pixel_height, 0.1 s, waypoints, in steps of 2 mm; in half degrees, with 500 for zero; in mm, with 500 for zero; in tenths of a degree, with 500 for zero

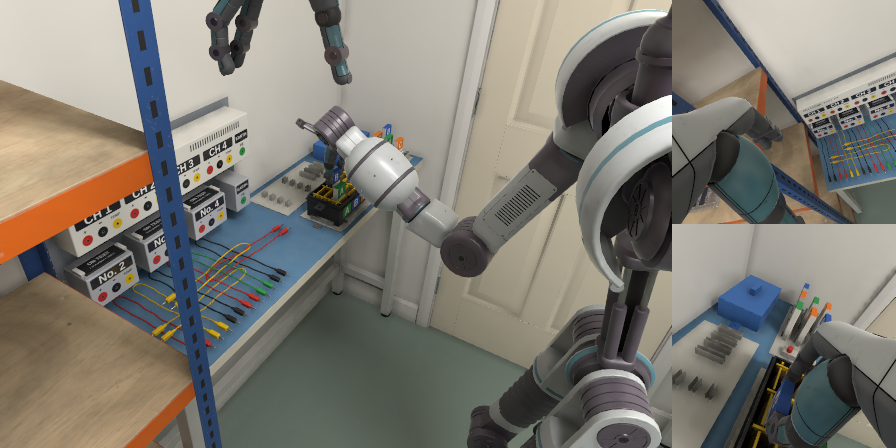R 29 744 1297, -15 98 11, 54 -2 84, 24, tips 22 27 153, 22 88 155, 9 56 78. L -54 199 617, 0 100 0, 96 0 -28, 119, tips 21 14 152, 30 -130 154, 6 -130 154. Base. Camera 1651, 2 58 81, 100 -4 0

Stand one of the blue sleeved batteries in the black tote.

R334174453500500500485t501517497i502484497m500499501 L285062726500500500500t500500500m500500500 B500500500
